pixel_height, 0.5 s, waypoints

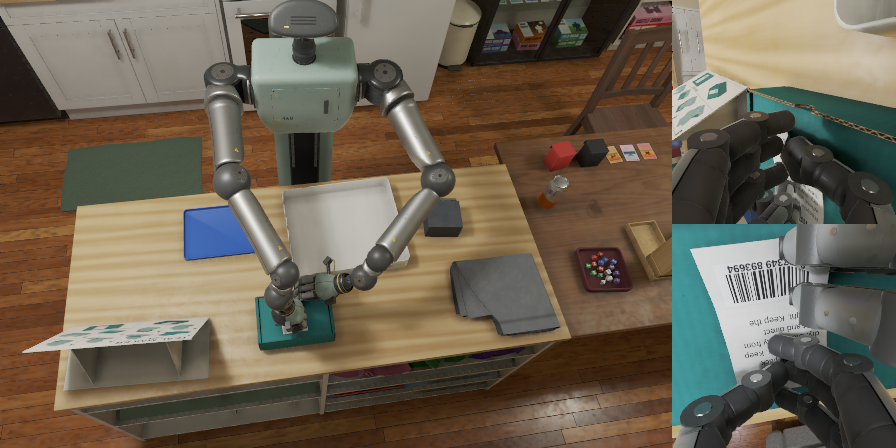R -62 1494 501, 14 99 2, 98 -14 14, 0, tips 0 -5 143, 23 -2 144, 0 7 146, -23 -2 144. L -51 1480 583, -82 58 -3, 58 82 2, 1, tips 0 11 145, 23 -2 144, 0 -8 147, -23 -2 144. Base. Camera 1584, 4 87 49, 100 -4 0

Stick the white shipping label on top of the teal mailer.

R293323081501500500500t500508496i500500500m500491497r500500500 L298295103500500500522t500513499i500486502m500491500r500486502 B500500500
